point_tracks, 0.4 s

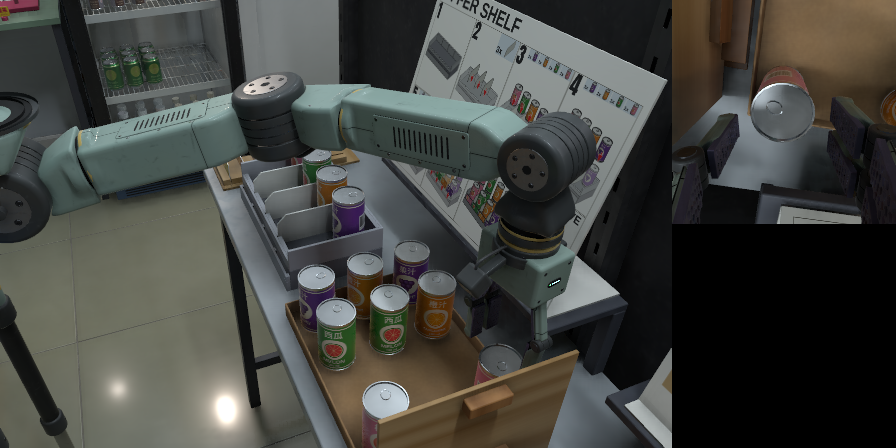R 199 136 702, 1 81 58, -52 -49 69, 66. Base. Camera 655, -1 -81 -59
0: (522.2, 259.4, 0.632)
1: (532.2, 362.6, 0.672)
2: (479.4, 316.7, 0.731)
base: (0.000, 0.000, 0.000)

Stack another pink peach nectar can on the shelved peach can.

0: (520.5, 268.6, 0.638)
1: (530.2, 370.2, 0.679)
2: (478.2, 324.0, 0.738)
